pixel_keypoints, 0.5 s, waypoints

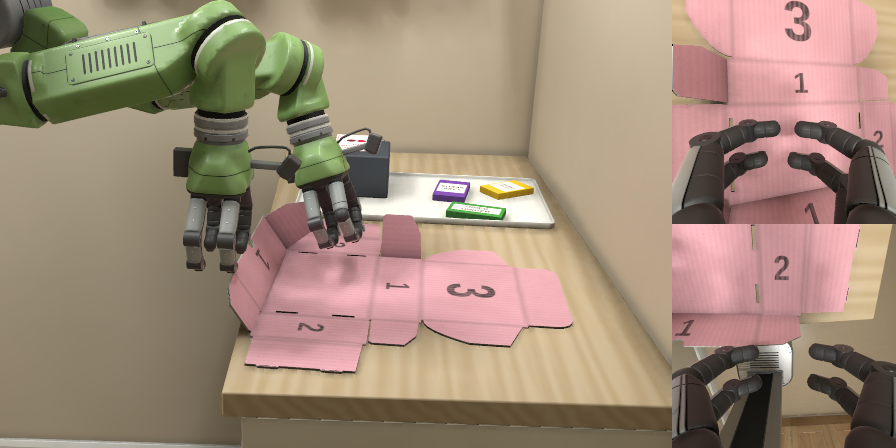R -135 45 1054, -5 94 34, -7 33 -94, 48, tips 18 -32 131, 18 32 130, -18 33 131, -18 -32 131. L 13 30 1226, 29 95 9, -16 14 -98, 13, tips 18 17 129, 18 -12 129, -18 -25 129, -18 12 129. Base. Camera 481, 3 -94 -34

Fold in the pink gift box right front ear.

R348472469351613459336641459t500500500i500500500m500500500r500500500 L482407500506535502510531498t500497501i500498502m500509502r500502502 B500500500
